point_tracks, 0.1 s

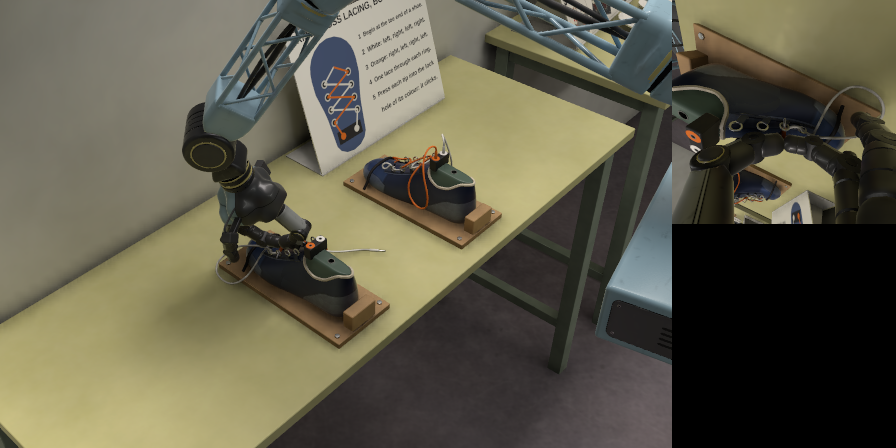R -95 36 1543, 36 61 70, -87 -5 49, 0, tips 0 -11 158, 30 95 176, 0 8 161, -30 95 176. Base. Camera 1087, -2 -77 -63
0: (252.6, 200.3, 1.459)
1: (286.1, 243.5, 1.538)
2: (276.6, 242.8, 1.548)
3: (0.000, -0.011, 0.158)
4: (0.030, 0.095, 0.176)
5: (0.000, 0.008, 0.161)
6: (-0.030, 0.095, 0.176)
base: (0.000, 0.000, 0.000)

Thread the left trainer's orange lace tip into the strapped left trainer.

0: (254.1, 199.9, 1.459)
1: (284.8, 246.7, 1.536)
2: (275.2, 245.9, 1.545)
3: (0.000, 0.005, 0.147)
4: (0.030, 0.096, 0.176)
5: (0.000, -0.018, 0.141)
6: (-0.030, 0.096, 0.176)
